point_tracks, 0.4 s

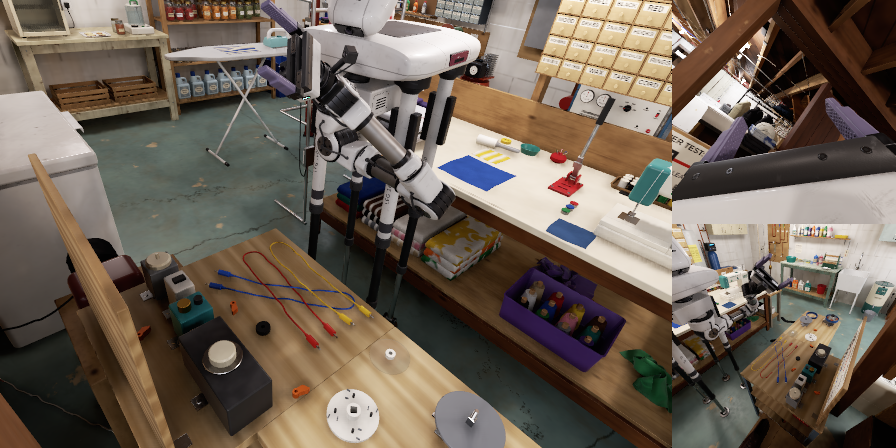R -114 -309 638, -55 -15 -82, 1 -98 18, 110. Base. Camera 710, 9 -81 -58
0: (310.2, 73.0, 0.737)
1: (265.6, 74.3, 0.627)
2: (268.7, 4.7, 0.650)
base: (0.000, 0.000, 0.000)

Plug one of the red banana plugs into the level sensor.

0: (287.4, 79.1, 0.745)
1: (219.7, 70.1, 0.663)
2: (244.3, 12.2, 0.698)
